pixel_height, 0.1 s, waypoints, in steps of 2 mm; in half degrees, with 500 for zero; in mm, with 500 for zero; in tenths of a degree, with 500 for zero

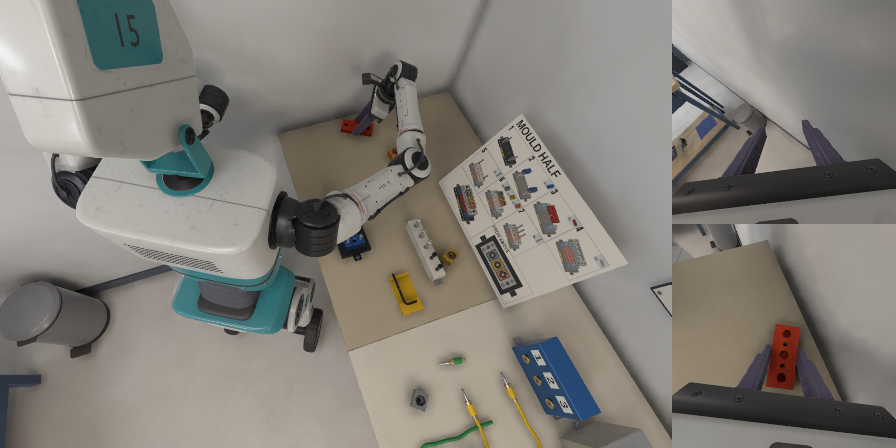R 85 882 779, -43 90 8, 19 1 98, 46. L -447 714 573, -71 69 16, 40 20 89, 67. Base. Camera 1780, 1 91 42, 100 -1 0

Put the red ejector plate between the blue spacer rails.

R357119464501500501488 L167140533501500500500
